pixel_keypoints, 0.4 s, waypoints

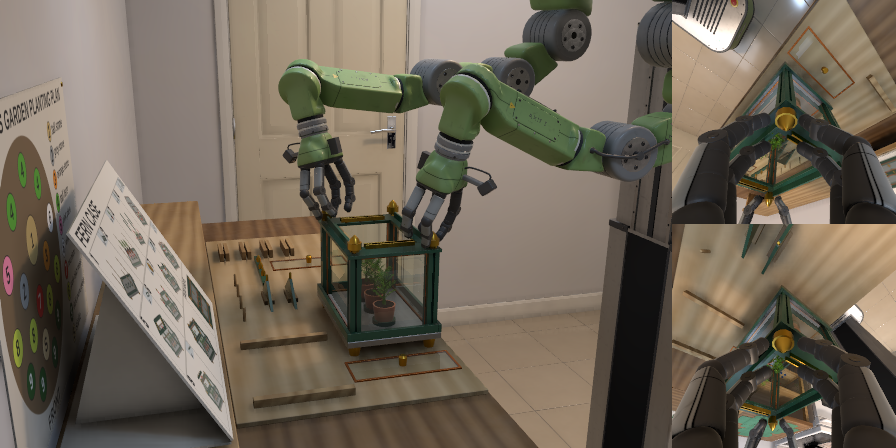R -6 -30 1310, 24 97 9, 60 -22 77, 31, tips 19 -24 147, 18 23 147, -18 23 146, -18 -23 146. L 156 14 1156, -23 87 43, -60 22 -77, 31, tips 18 24 147, 18 -23 146, -18 -23 147, -18 23 146. Base. Camera 550, -1 -96 -27

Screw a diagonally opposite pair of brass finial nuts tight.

R481390501487483499504474503t500500500i500500500m500500500r500500500 L608419501579518499594507502i500501500m500500500r500500500 B500500500
